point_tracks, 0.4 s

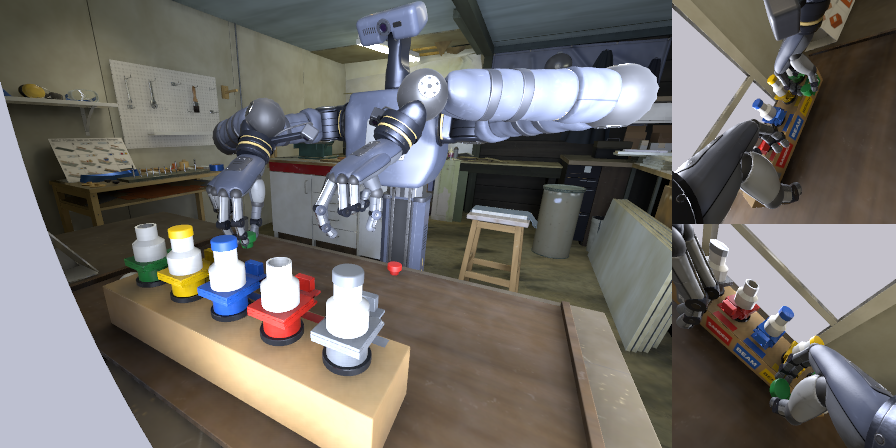R -156 18 529, 0 96 28, -36 26 -90, 23, tips 15 25 125, 24 63 125, 6 63 126, -10 40 58, -21 40 52. L 23 3 483, -1 96 28, 93 -9 36, 54, tips 15 -12 124, 24 -81 125, 6 -81 125, -10 -40 66, -21 -39 60. Base. Camera 321, 0 -96 -29
0: (239.0, 163.4, 0.495)
1: (252.5, 230.0, 0.548)
2: (237.1, 237.3, 0.510)
3: (0.015, 0.025, 0.125)
4: (0.024, 0.063, 0.125)
5: (0.006, 0.063, 0.126)
6: (-0.010, 0.040, 0.058)
7: (-0.021, 0.040, 0.052)
10: (351.5, 146.7, 0.449)
11: (370.5, 222.6, 0.496)
12: (327.6, 227.0, 0.469)
13: (0.015, -0.012, 0.124)
14: (0.024, -0.081, 0.125)
15: (0.006, -0.081, 0.125)
16: (-0.010, -0.040, 0.066)
17: (-0.021, -0.039, 0.060)
base: (0.000, 0.000, 0.000)

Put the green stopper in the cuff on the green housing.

0: (168.9, 127.1, 0.460)
1: (187.2, 202.8, 0.507)
2: (173.0, 206.5, 0.482)
3: (0.017, 0.054, 0.115)
4: (0.022, 0.050, 0.120)
5: (0.005, 0.049, 0.120)
6: (-0.011, 0.041, 0.056)
7: (-0.021, 0.041, 0.051)
10: (382.1, 173.0, 0.550)
11: (397.6, 235.6, 0.587)
12: (359.3, 236.0, 0.582)
13: (0.015, -0.011, 0.124)
15: (0.005, -0.081, 0.125)
17: (-0.021, -0.040, 0.060)
